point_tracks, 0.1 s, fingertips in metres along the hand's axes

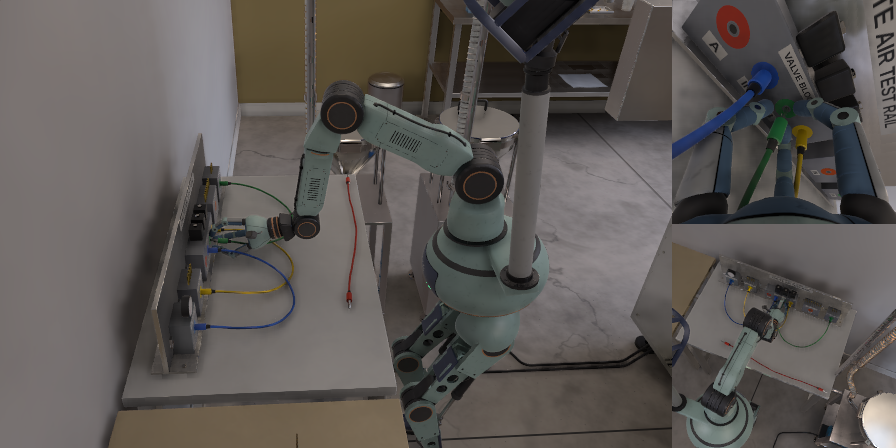R -326 43 1614, -98 20 5, -16 -89 43, 27, tips 0 -22 147, 18 10 145, -19 11 147. Base. Camera 1856, 2 -82 -57
0: (258.1, 230.0, 1.608)
1: (215.8, 246.7, 1.604)
2: (214.5, 231.0, 1.624)
3 thumb: (0.000, -0.022, 0.147)
4 index: (0.018, 0.010, 0.145)
5 middle: (-0.019, 0.011, 0.147)
base: (0.000, 0.000, 0.000)

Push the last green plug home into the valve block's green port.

0: (256.2, 229.5, 1.608)
1: (214.1, 248.8, 1.600)
2: (212.4, 228.0, 1.627)
3 thumb: (0.000, -0.023, 0.147)
4 index: (0.036, 0.024, 0.152)
5 middle: (-0.018, 0.012, 0.147)
